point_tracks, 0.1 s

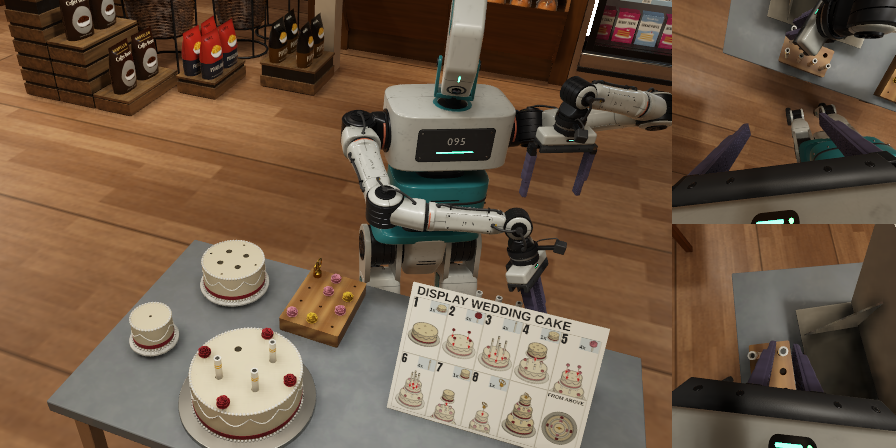R 485 230 1483, 30 89 34, -59 45 -67, 30. L 532 -84 1540, -4 81 59, -99 3 -12, 128. Base. Camera 1979, 4 -81 -59
0: (528.1, 276.0, 1.443)
1: (541.8, 313.6, 1.500)
2: (534.2, 325.2, 1.466)
10: (561.6, 146.5, 1.470)
11: (520.8, 190.0, 1.532)
12: (577.6, 188.3, 1.549)
base: (0.000, 0.000, 0.000)

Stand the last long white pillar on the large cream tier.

0: (527.8, 276.7, 1.444)
1: (541.6, 314.2, 1.501)
2: (533.9, 325.8, 1.468)
10: (561.6, 146.5, 1.470)
11: (520.8, 189.9, 1.532)
12: (577.5, 188.2, 1.549)
